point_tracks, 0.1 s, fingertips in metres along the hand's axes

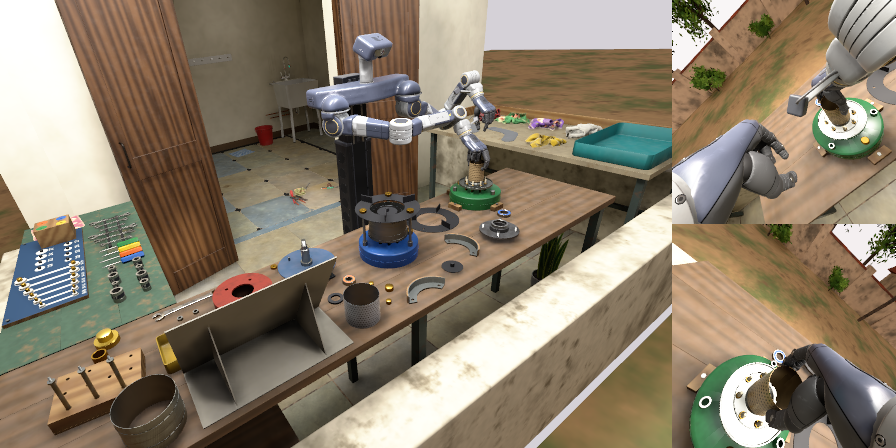R 625 -261 1668, 11 87 48, 55 34 -76, 58, tips 15 9 124, 23 82 126, 6 83 125, -10 43 56, -22 42 51. L 684 -451 1767, 9 88 47, -45 -39 81, 10, tips 15 -29 125, 15 -64 125, 7 -43 74, -10 -40 66, -21 -39 60. Base. Camera 782, -9 -88 -47
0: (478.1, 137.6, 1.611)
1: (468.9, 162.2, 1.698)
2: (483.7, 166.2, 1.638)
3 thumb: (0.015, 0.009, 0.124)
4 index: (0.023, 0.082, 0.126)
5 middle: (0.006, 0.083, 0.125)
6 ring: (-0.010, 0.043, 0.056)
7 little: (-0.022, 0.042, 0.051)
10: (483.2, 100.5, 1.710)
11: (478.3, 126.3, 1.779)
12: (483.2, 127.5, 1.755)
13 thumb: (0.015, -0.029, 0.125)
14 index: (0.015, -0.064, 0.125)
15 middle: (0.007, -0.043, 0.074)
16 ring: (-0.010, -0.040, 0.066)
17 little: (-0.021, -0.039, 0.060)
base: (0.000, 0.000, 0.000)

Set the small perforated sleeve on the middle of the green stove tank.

0: (477.9, 139.6, 1.616)
1: (470.2, 164.4, 1.697)
2: (482.1, 167.6, 1.649)
3 thumb: (0.016, 0.025, 0.123)
4 index: (0.023, 0.074, 0.125)
5 middle: (0.006, 0.075, 0.124)
6 ring: (-0.010, 0.042, 0.057)
10: (483.2, 100.7, 1.711)
11: (478.3, 126.4, 1.780)
12: (483.2, 127.6, 1.756)
13 thumb: (0.016, -0.028, 0.125)
14 index: (0.015, -0.063, 0.125)
15 middle: (0.006, -0.043, 0.074)
17 little: (-0.022, -0.040, 0.059)
